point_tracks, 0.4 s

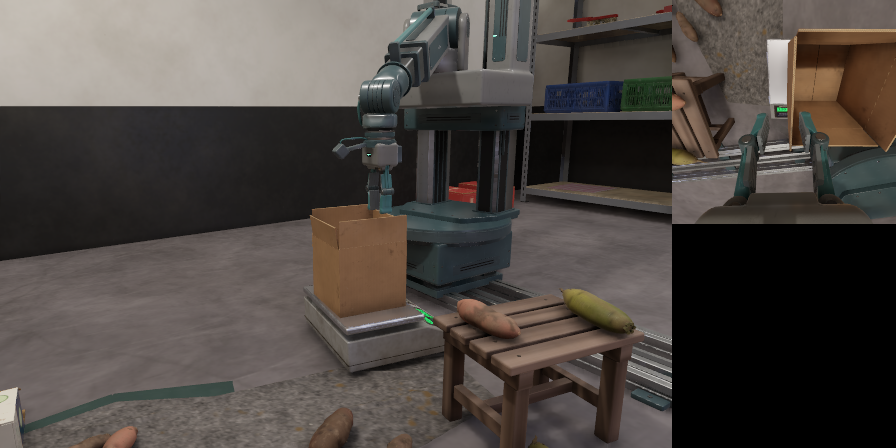R 95 -41 1041, 1 98 21, -43 -19 88, 38. Base. Camera 550, -2 -98 -21
0: (378.8, 148.3, 1.015)
1: (385.5, 206.1, 1.015)
2: (371.8, 202.0, 1.067)
base: (0.000, 0.000, 0.000)

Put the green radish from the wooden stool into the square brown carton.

0: (424.9, 156.1, 0.958)
1: (443.7, 217.7, 0.951)
2: (405.7, 211.9, 1.017)
